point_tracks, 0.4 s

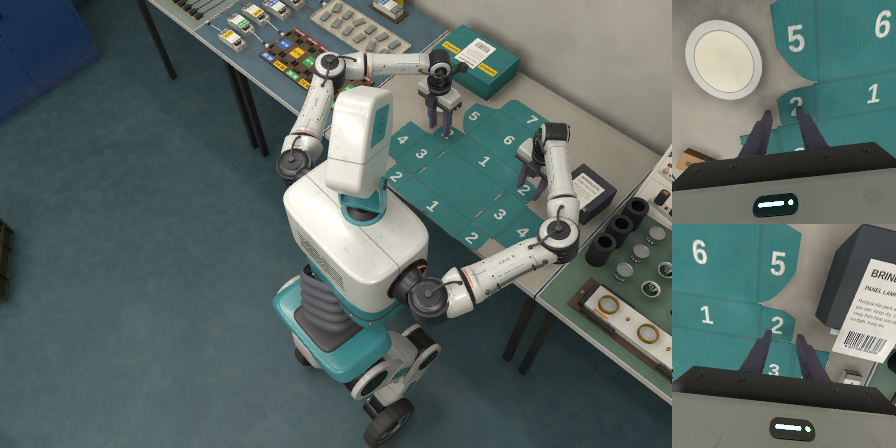R 540 -97 1770, 4 46 89, 66 65 -37, 45. L 318 -295 1937, 14 55 82, 66 57 -50, 45. Base. Camera 1556, -9 -51 -86
0: (538.4, 165.1, 1.664)
1: (518.7, 181.1, 1.782)
2: (536.8, 195.9, 1.758)
10: (438.7, 98.9, 1.839)
11: (446.7, 132.1, 1.921)
12: (431.1, 121.7, 1.953)
base: (0.000, 0.000, 0.000)

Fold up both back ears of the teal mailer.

0: (535.3, 172.3, 1.695)
1: (516.3, 187.3, 1.814)
2: (534.1, 201.9, 1.790)
10: (438.6, 101.9, 1.849)
11: (446.6, 134.7, 1.932)
12: (431.1, 124.4, 1.964)
